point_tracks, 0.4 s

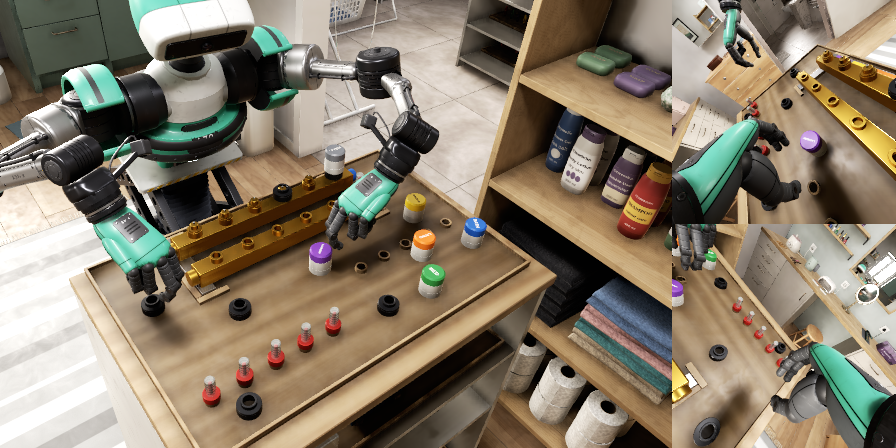R -275 92 907, -7 75 66, 84 40 -37, 28, tips 15 25 124, 24 68 125, 6 68 126, -10 40 66, -21 39 59. L 29 18 1096, -7 75 66, 80 -35 48, 54, tips 15 -12 124, 24 -81 126, 7 -81 125, -10 -40 66, -21 -39 60. Base. Camera 1707, 6 -75 -66
0: (144.1, 224.6, 0.828)
1: (144.3, 276.5, 0.916)
2: (167.1, 289.9, 0.899)
3: (0.015, 0.025, 0.124)
4: (0.024, 0.068, 0.125)
5: (0.006, 0.068, 0.126)
6: (-0.010, 0.040, 0.066)
7: (-0.021, 0.039, 0.059)
10: (356.8, 181.4, 1.017)
11: (366.4, 225.7, 1.114)
12: (334.9, 240.1, 1.078)
13: (0.015, -0.012, 0.124)
14: (0.024, -0.081, 0.126)
15: (0.007, -0.081, 0.125)
16: (-0.010, -0.040, 0.066)
17: (-0.021, -0.039, 0.060)
base: (0.000, 0.000, 0.000)

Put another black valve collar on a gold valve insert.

0: (143.9, 224.8, 0.828)
1: (144.3, 276.7, 0.916)
2: (166.8, 290.0, 0.899)
3: (0.015, 0.026, 0.124)
10: (372.4, 198.8, 1.001)
11: (375.9, 239.4, 1.103)
12: (353.8, 260.9, 1.056)
